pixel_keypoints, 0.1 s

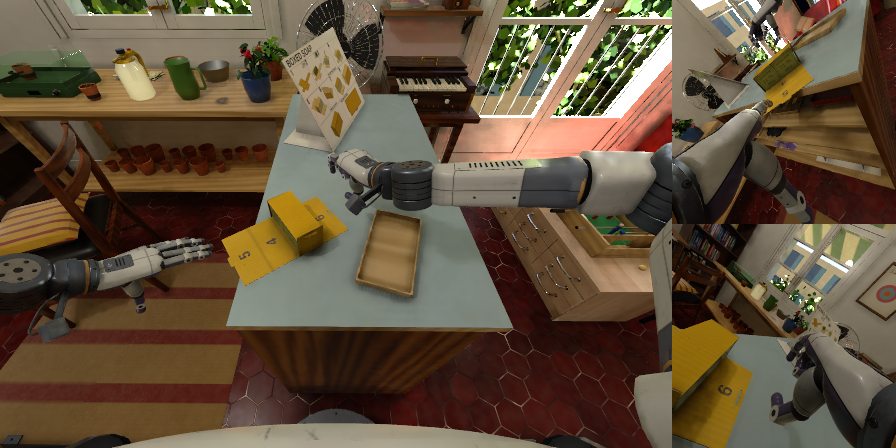R 9 -97 613, -29 27 92, -50 -86 9, 35, tips 15 12 112, 15 81 113, 6 44 74, -10 40 66, -21 39 60. L -354 132 557, 19 51 84, -74 63 -22, 96, tips 17 31 114, 26 -143 97, 5 -152 105, -18 -144 97, -38 -123 86. Base. Head 0 49. Camera 1343, 0 -66 -75

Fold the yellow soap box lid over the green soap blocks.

R521402500509455500496423501t501500500i500500500m500499499r500500500l500500500 L294559511319615510362565507t500499501i500500500m500498497r500500500l499499498 B500500500
